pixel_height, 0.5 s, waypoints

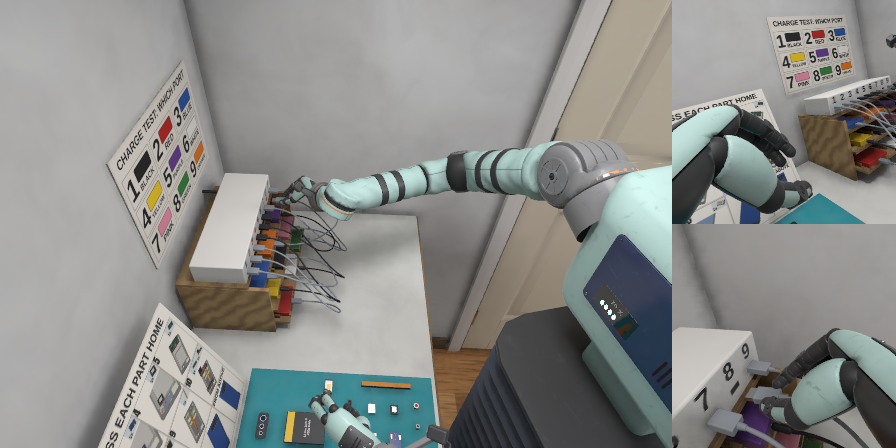R -123 683 765, -78 62 9, 11 -1 99, 4, tips 14 27 104, 13 51 105, 6 38 53. L 4 667 265, -16 69 70, 84 47 -26, 26, tips 13 -20 104, 18 -58 105, 4 -58 105. Base. Camera 875, 0 71 70, 100 0 0

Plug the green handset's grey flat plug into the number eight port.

R282197191500500500496t501503499i500497499m500499503 L336402208500500500501t500500500i500500500m500500500 B500500500
